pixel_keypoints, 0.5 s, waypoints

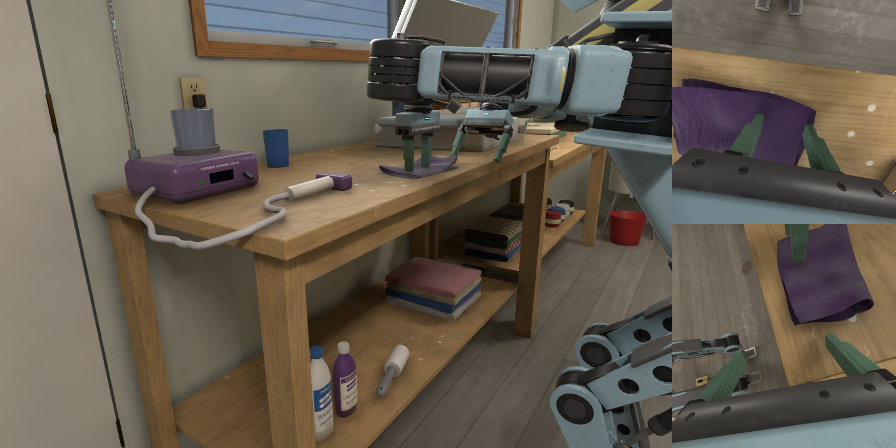R 356 -175 1158, -38 91 -17, -71 -17 68, 110. L 193 -141 1074, 4 96 29, -71 23 -67, 55. Camera 1064, -4 -96 -28

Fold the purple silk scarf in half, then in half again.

R653336500 L581341504
